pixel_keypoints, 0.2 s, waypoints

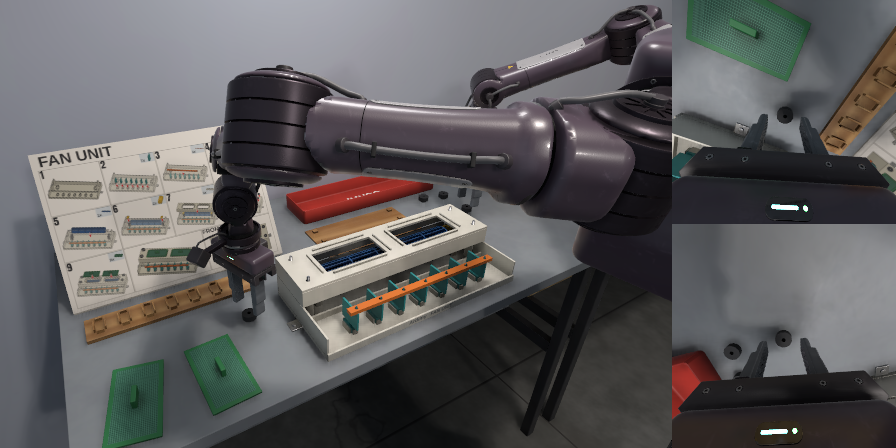R 344 -70 1174, 0 86 51, 34 48 -81, 46. L -158 138 812, 0 86 51, -77 -33 55, 46. Base. Camera 569, 1 -86 -51

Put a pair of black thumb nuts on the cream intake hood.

R637399505623456504637472505 L405537508400608507424631507 B500500500
